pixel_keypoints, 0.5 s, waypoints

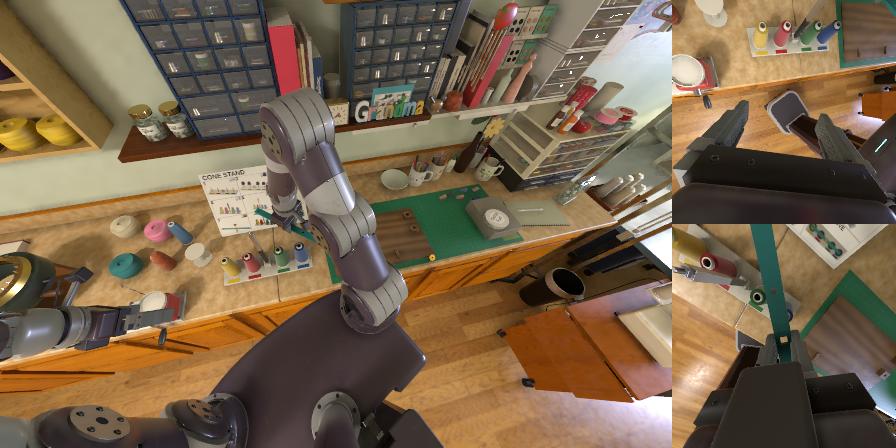R -160 7 780, -9 44 89, 52 -74 42, 21. L -434 207 521, 25 21 95, 97 -2 -25, 94. Base. Head -38 56. Camera 933, 0 -56 -83

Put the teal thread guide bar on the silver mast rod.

R414465469420498473421491464 L246648501 B500500500
